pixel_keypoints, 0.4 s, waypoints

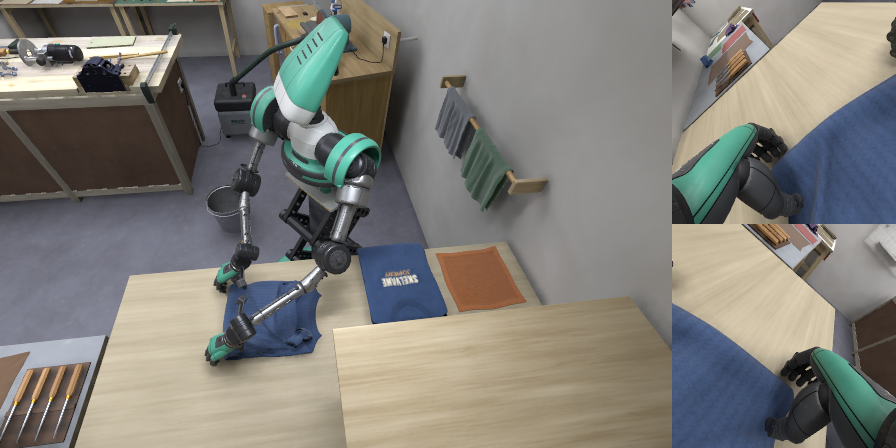R -384 242 1231, 7 63 77, -99 12 -1, 60, tips 15 9 124, 21 84 125, 4 85 125, -13 83 122, -27 84 109. L -354 419 1084, 7 64 77, 99 -13 2, 61, tips 15 -9 124, 21 -85 126, 4 -85 125, -13 -83 122, -28 -84 110. Base. Camera 1126, 2 -64 -77

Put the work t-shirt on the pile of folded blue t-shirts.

R388570502403594502394595502t502532495i500482498m500487499r500491500l500493500 L381668502400686502389688503t502468495i500519498m501513499r500509500l500508500 B500500500
